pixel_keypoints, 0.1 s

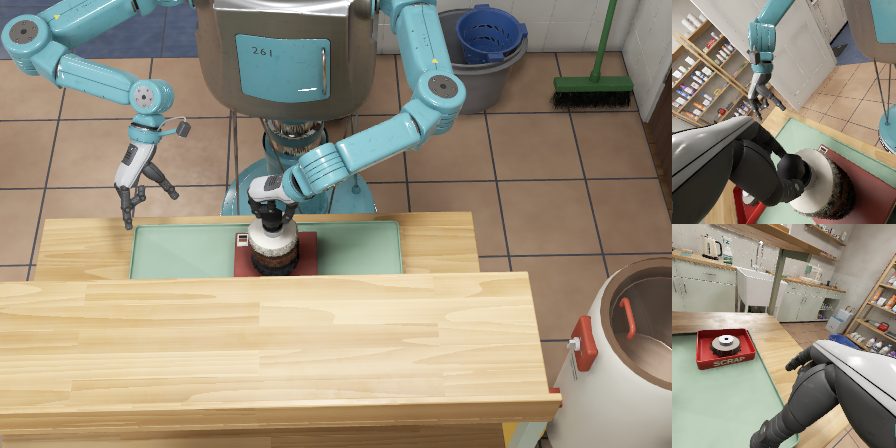R -365 -29 1760, 27 78 57, -74 55 -39, 66, tips 15 -8 124, 15 101 125, 6 43 74. L -120 -16 1687, -1 57 82, 97 21 -13, 21, tips 15 -23 124, 14 -72 126, 6 -44 63. Base. Camera 1572, 1 -57 -82

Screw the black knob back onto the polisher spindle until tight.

R290402500t500500501i500500501m500500500 L433427500446494498426477503t500501500i501499500m500500500 B500500500
